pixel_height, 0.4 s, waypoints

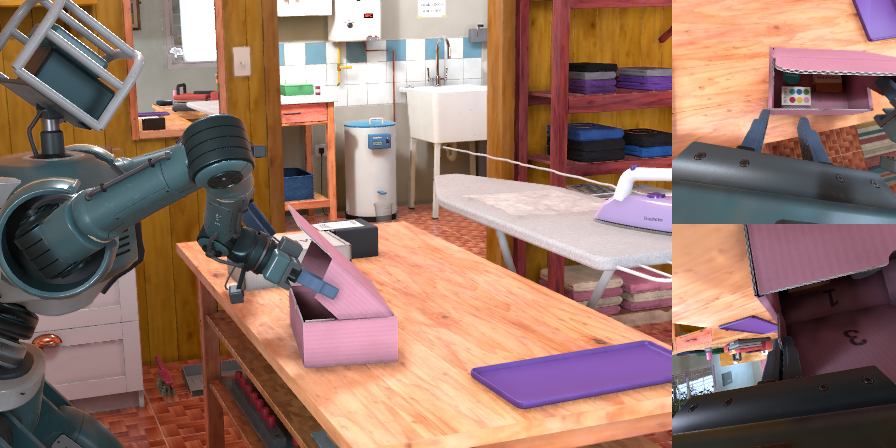R -22 446 1604, 85 52 12, -15 1 99, 2. L -139 390 1798, 58 81 3, -5 7 -100, 40. Base. Camera 577, -1 20 98, 100 3 0

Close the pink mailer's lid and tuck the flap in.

R329290130500500500499 L259236190514546519500 B500500499
